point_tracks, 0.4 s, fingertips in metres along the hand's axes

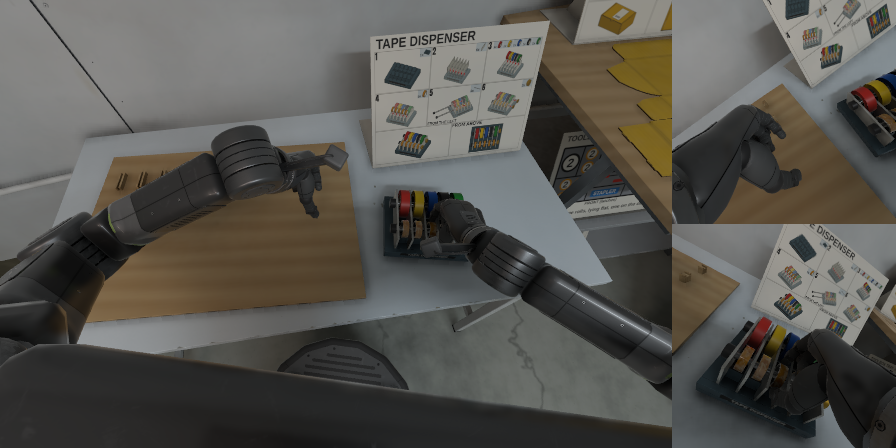R 208 12 634, -14 29 95, 8 -95 30, 20, tips 15 22 124, 15 70 125, 6 44 64, -10 41 57, -22 41 52. L -38 -50 566, 24 56 79, -6 82 -56, 32, tips 15 -14 124, 15 -79 125, 6 -44 74, -10 -40 67, -21 -39 59. Base. Head 7 58. Camera 622, 0 -50 -86
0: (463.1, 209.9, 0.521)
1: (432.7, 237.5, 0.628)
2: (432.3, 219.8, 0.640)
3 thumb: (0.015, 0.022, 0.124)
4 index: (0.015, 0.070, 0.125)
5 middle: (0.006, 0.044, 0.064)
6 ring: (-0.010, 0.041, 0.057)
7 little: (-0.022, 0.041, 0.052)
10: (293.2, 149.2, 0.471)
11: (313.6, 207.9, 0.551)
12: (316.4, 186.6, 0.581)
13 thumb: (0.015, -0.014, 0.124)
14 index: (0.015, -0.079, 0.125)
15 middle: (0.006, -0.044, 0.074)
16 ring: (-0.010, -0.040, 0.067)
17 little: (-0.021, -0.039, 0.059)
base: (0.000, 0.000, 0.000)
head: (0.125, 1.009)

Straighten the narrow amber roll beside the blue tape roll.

0: (463.1, 210.0, 0.521)
1: (432.7, 238.4, 0.629)
2: (432.3, 219.1, 0.642)
3 thumb: (0.015, 0.020, 0.124)
4 index: (0.016, 0.073, 0.125)
5 middle: (0.006, 0.044, 0.065)
6 ring: (-0.010, 0.040, 0.058)
7 little: (-0.022, 0.040, 0.053)
10: (293.2, 149.1, 0.471)
11: (313.6, 207.9, 0.551)
12: (316.4, 186.6, 0.581)
13 thumb: (0.015, -0.014, 0.125)
16 ring: (-0.010, -0.040, 0.066)
head: (0.122, 1.008)
